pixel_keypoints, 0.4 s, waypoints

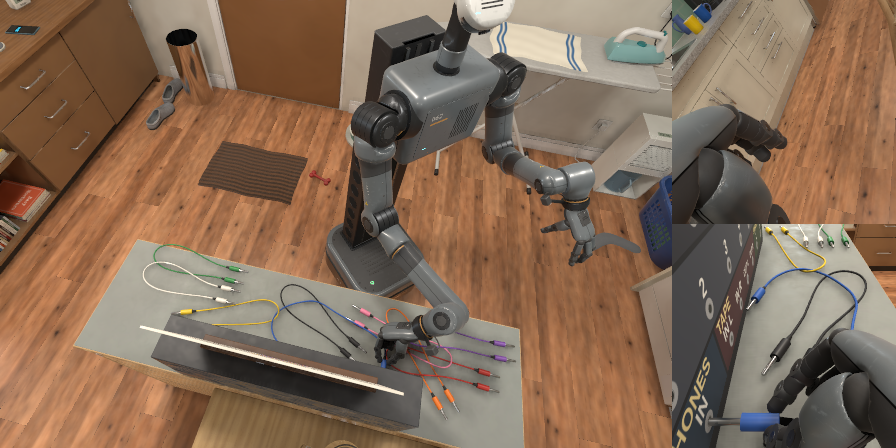R 136 371 994, -21 88 42, -86 -37 35, 1, tips 17 34 123, 25 58 125, 6 45 63, -14 43 56. L 665 63 1070, -5 52 85, -50 -75 43, 96, tips 17 13 122, 29 -106 123, 6 -107 125, -18 -107 121. Base. Camera 1076, 5 -52 -85

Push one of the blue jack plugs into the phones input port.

R559655497549706498546703495t502507498i499492496m500499501r500500500 L747498500 B500500500
